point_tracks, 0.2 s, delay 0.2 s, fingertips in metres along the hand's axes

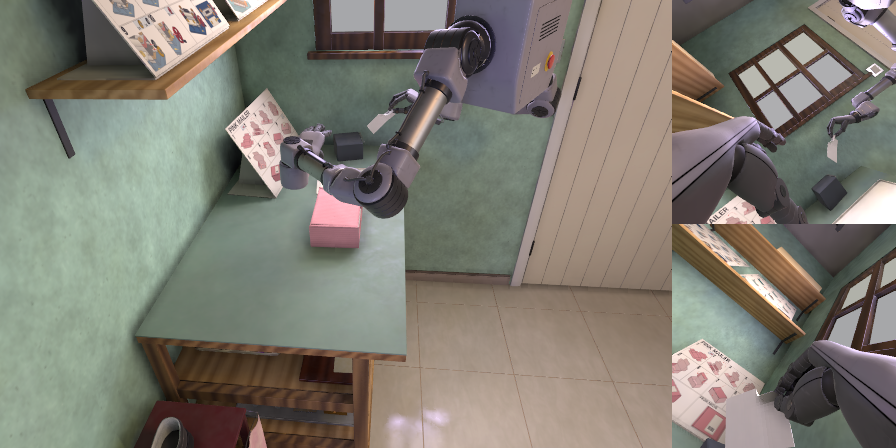R 216 -441 1692, -85 30 44, -49 -76 -42, 0, tips 15 44 123, 21 53 125, 5 52 124, -11 50 121, -29 51 110. L -38 -225 1345, 23 5 97, -13 99 -2, 96, tips 15 12 123, 26 -105 124, 5 -106 126, -16 -107 122, -40 -102 103. Base. Camera 1653, -4 -81 -58
0: (420.2, 95.1, 1.639)
1: (392.3, 110.7, 1.696)
2: (390.1, 106.2, 1.688)
3 thumb: (0.015, 0.044, 0.123)
4 index: (0.021, 0.053, 0.125)
5 middle: (0.005, 0.052, 0.124)
6 ring: (-0.011, 0.050, 0.121)
7 little: (-0.029, 0.051, 0.110)
10: (311.6, 140.3, 1.228)
11: (320.0, 168.2, 1.344)
12: (325.0, 130.8, 1.346)
13 thumb: (0.015, 0.012, 0.123)
14 index: (0.026, -0.105, 0.124)
15 middle: (0.005, -0.106, 0.126)
16 ring: (-0.016, -0.107, 0.122)
17 little: (-0.040, -0.102, 0.103)
base: (0.000, 0.000, 0.000)

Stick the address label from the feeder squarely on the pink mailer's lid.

0: (420.2, 95.1, 1.639)
1: (392.4, 110.7, 1.696)
2: (390.1, 106.2, 1.688)
3 thumb: (0.018, 0.054, 0.119)
4 index: (0.020, 0.044, 0.121)
5 middle: (0.005, 0.049, 0.123)
10: (311.7, 140.3, 1.228)
11: (320.0, 168.1, 1.344)
12: (325.0, 130.7, 1.346)
14 index: (0.026, -0.105, 0.125)
base: (-0.005, 0.010, -0.001)
